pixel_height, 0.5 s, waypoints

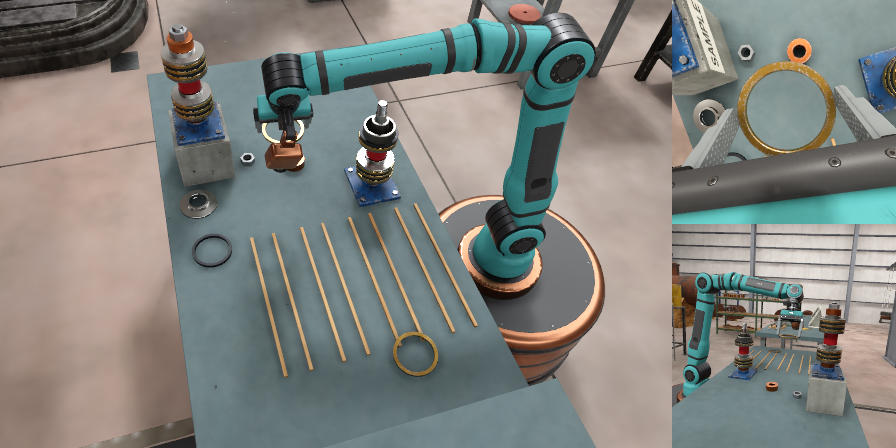R -92 858 967, -8 90 43, 98 0 19, 100. Camera 1111, 3 79 62, 100 -4 0

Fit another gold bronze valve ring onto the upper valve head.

R325093333502502500484
